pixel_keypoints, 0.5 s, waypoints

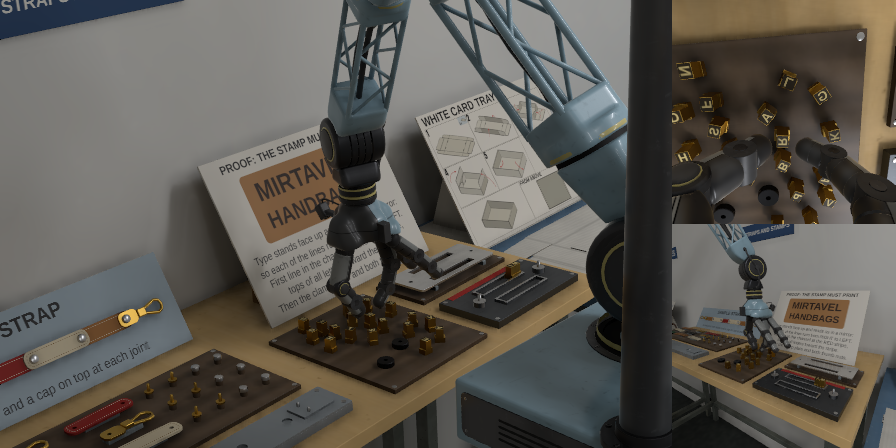R 53 123 1829, 10 92 38, 77 -32 55, 21, tips 0 -23 176, 30 125 157, 0 21 178, -30 125 157. Base. Camera 809, -6 -93 -35

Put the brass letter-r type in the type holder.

R525529504522636503543620504t500499500i500500500m500500500r500501500
